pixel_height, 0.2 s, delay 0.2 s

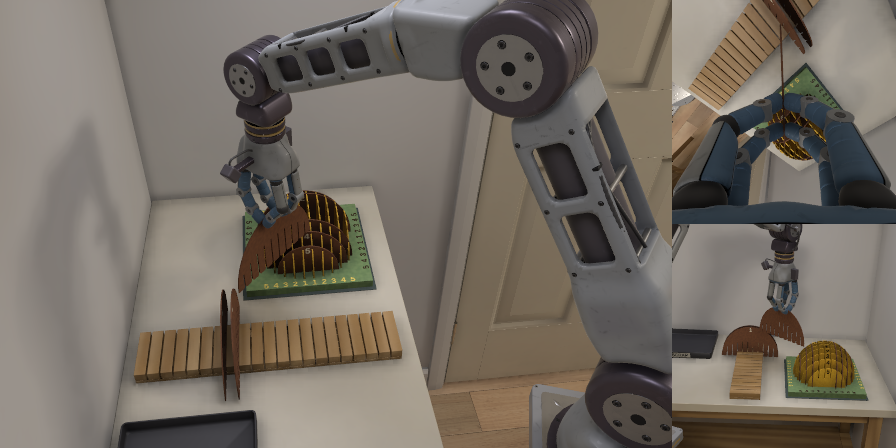R -103 641 803, -1 100 2, -82 -1 57, 0, tips 18 -7 146, 18 6 145, -18 6 145, -18 -7 146. Base. Camera 854, 0 64 77, 100 0 0

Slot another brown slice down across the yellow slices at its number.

R283181240501534500500t500509496i500486493m500486493r500516492 B500500500
